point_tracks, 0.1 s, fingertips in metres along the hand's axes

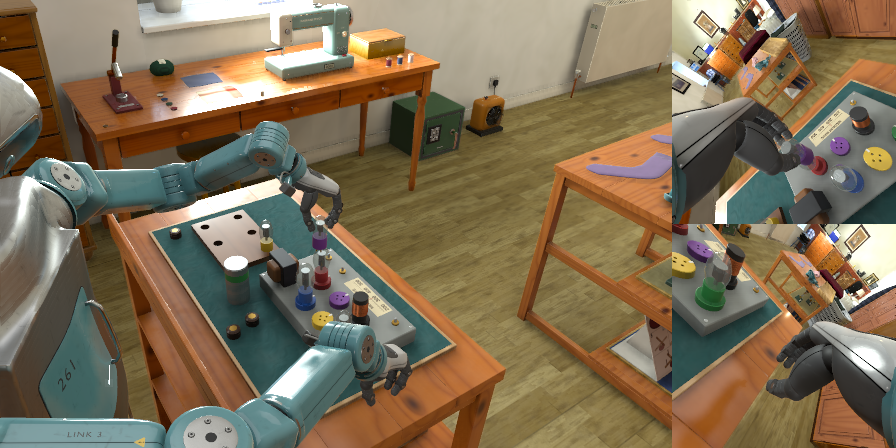R 80 297 1014, -3 83 56, 76 -34 55, 32, tips 15 23 125, 21 70 126, 4 70 126. L -32 -1 1206, -3 83 55, -88 24 -41, 25, tips 15 -27 124, 21 -66 126, 4 -67 125. Base. Camera 915, 3 -83 -56
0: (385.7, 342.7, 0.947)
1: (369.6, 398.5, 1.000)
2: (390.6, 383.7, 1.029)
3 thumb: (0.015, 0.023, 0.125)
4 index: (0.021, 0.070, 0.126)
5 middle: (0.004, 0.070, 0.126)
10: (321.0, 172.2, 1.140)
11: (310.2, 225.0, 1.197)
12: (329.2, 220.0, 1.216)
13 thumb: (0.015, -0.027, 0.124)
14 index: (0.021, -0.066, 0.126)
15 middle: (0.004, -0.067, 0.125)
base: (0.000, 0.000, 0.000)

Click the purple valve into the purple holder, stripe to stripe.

0: (385.5, 342.7, 0.947)
1: (369.3, 398.6, 0.999)
2: (390.6, 383.6, 1.028)
4 index: (0.021, 0.071, 0.125)
5 middle: (0.004, 0.070, 0.125)
10: (337.9, 188.5, 1.129)
11: (329.8, 240.2, 1.189)
12: (342.1, 236.1, 1.203)
13 thumb: (0.017, -0.046, 0.118)
14 index: (0.020, -0.051, 0.121)
15 middle: (0.005, -0.060, 0.123)
